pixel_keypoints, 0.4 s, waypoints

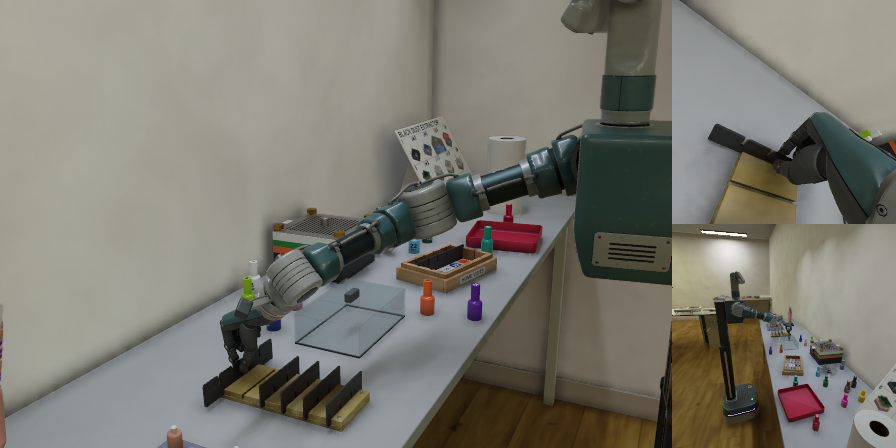R -172 251 1198, -6 95 32, -81 -23 54, 0, tips 15 39 125, 17 54 126, 7 43 74, -10 41 66, -22 39 59. Base. Camera 1488, -2 -96 -27

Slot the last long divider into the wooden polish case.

R405608498408702498400697499t502513495i503484494m500500497r500500497l501500497 B500499500
